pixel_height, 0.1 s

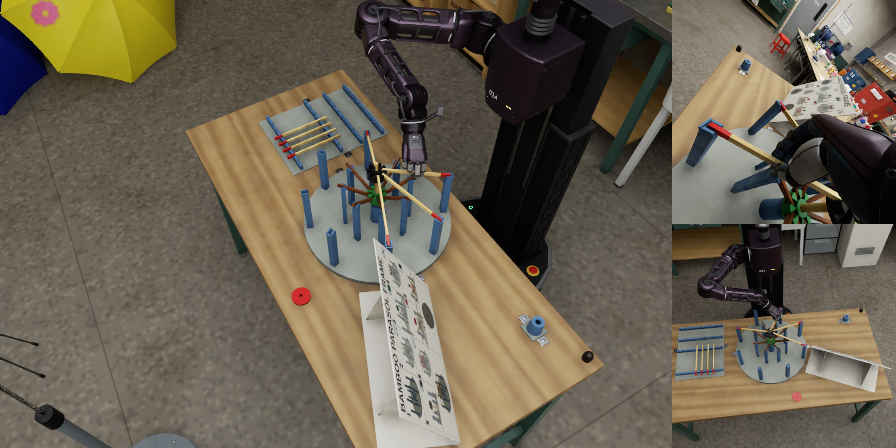R 160 1117 975, -1 100 -1, 6 -1 -100, 3, tips 12 30 104, 20 46 105, 5 46 106, -8 34 51, -18 34 46. Base. Camera 1310, -5 81 59, 100 6 0

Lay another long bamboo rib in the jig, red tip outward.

R416171192500500500497t501504499i499498499m500498499r500500500l500499500 B500500500
